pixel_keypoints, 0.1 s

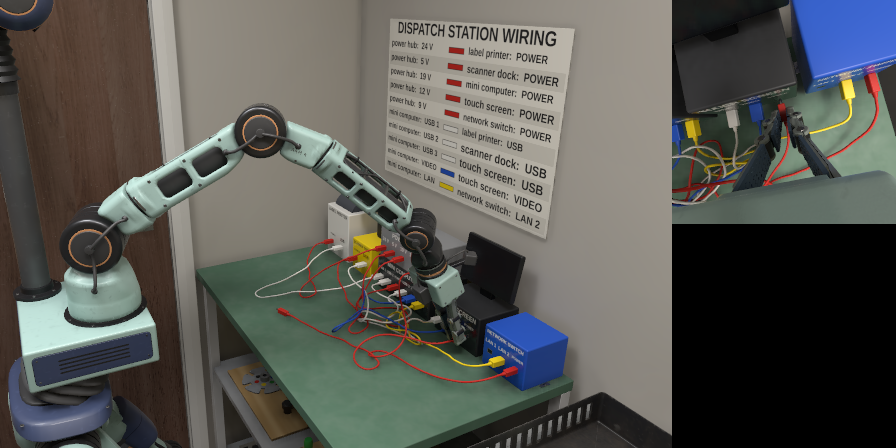R 255 234 1299, 35 79 50, 48 31 -82, 11. Base. Camera 730, 1 -94 -35

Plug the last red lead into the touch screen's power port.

R605599503617656500623663506 B500500500
